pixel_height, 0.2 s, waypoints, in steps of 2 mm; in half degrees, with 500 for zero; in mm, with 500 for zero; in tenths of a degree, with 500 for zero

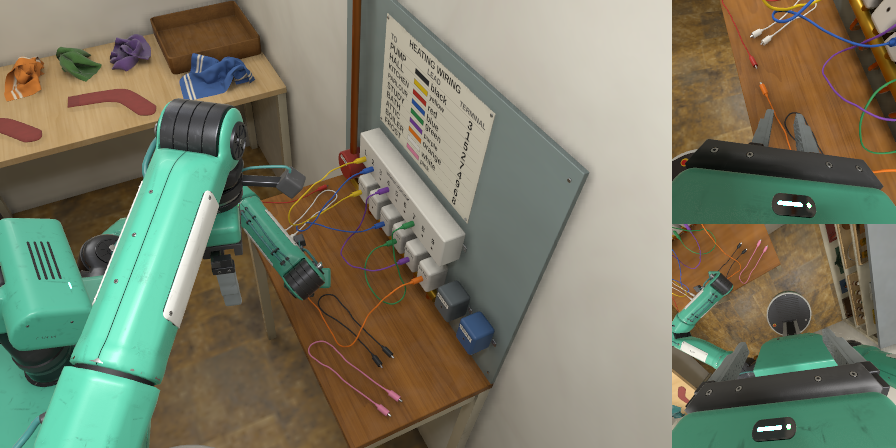R -143 577 456, 0 100 0, 16 0 -99, 110. L -75 1159 859, 0 79 62, 100 0 0, 31. Base. Camera 2110, 0 74 67, 100 1 0

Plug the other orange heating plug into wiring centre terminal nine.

R230259767500500500500 L303277448500465501500
